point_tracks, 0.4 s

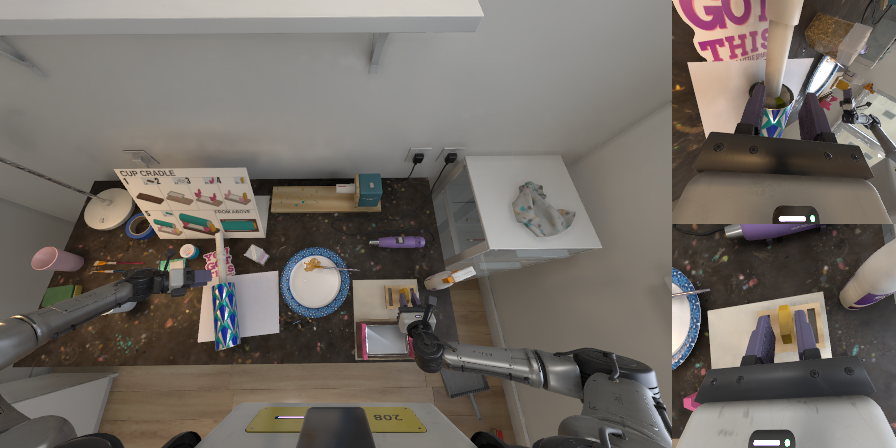R 234 245 727, -2 -48 88, 100 -2 1, 27. L -445 184 761, 71 6 70, 65 -44 -62, 43. Base. Head 0 69. Camera 865, 0 -36 -93
0: (419.8, 332.2, 0.622)
1: (399.7, 298.7, 0.727)
2: (414.3, 298.4, 0.728)
10: (159.7, 281.2, 0.678)
11: (206.9, 274.4, 0.742)
12: (201.6, 279.7, 0.781)
base: (0.000, 0.000, 0.000)
head: (0.000, 1.199)

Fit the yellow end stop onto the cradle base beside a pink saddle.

0: (416.7, 325.8, 0.648)
1: (397.7, 294.4, 0.753)
2: (411.8, 294.1, 0.753)
10: (159.5, 281.3, 0.677)
11: (206.7, 274.5, 0.741)
12: (201.5, 279.7, 0.781)
